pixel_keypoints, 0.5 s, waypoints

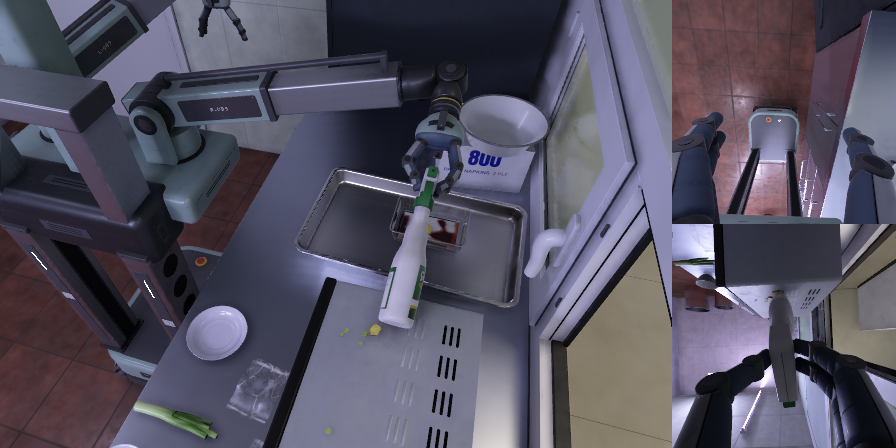R 169 -70 820, -26 90 -35, 96 20 -20, 18, tips 0 -19 145, 12 15 146, -12 17 146. L -371 -625 1479, 2 67 75, 96 20 -20, 126, tips 0 75 145, 12 -74 147, -12 -74 147. Camera 1776, -2 -67 -74

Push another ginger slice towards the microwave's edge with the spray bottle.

R606348519588425519602429522t500522490i500479489m500485494 L379159500
